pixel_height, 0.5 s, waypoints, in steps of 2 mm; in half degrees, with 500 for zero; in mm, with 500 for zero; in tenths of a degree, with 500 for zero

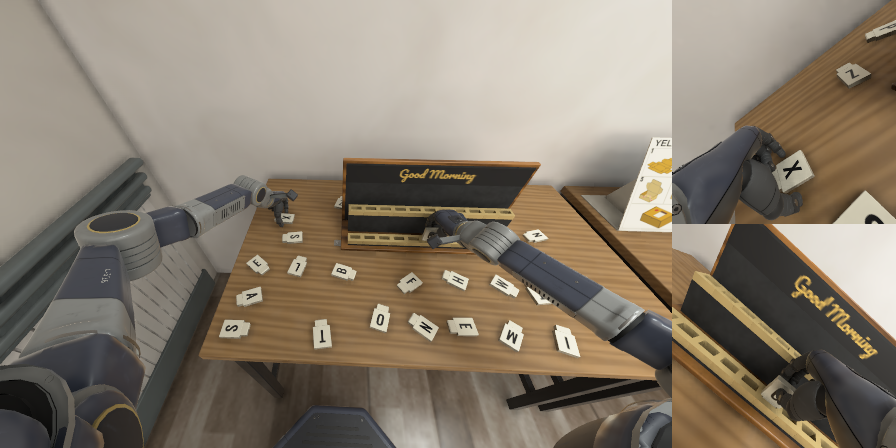R 291 545 475, -2 96 29, -8 -29 95, 5, tips 17 50 121, 23 70 126, 4 69 125, -10 40 66, -21 39 60. L -187 604 612, 7 100 -1, -10 0 -99, 36, tips 15 -12 124, 15 -81 125, 6 -44 74, -10 -40 66, -22 -39 60. Base. Camera 1418, 0 72 69, 100 0 0

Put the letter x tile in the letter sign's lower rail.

R433231442500500500517t500485502i500510500m500509500l500500499 L283216406500500500472t501477497i502523497m500500497r500500497l501500497 B500500500
